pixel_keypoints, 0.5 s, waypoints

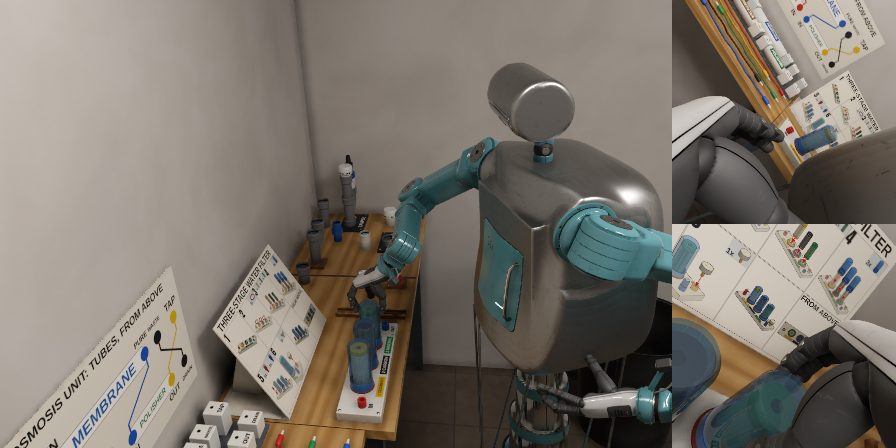R 88 230 1555, 9 90 42, -89 -11 43, 55, tips 16 10 124, 24 81 125, 7 80 125. L 460 300 1149, -39 -39 84, 83 -53 14, 96, tips 15 12 123, 21 -106 124, 4 -106 125. Base. Camera 1017, -9 -90 -42

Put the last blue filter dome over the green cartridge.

R527565497546618512516626484t500495500i500506500m500506500 L774780500t500500500 B500500500
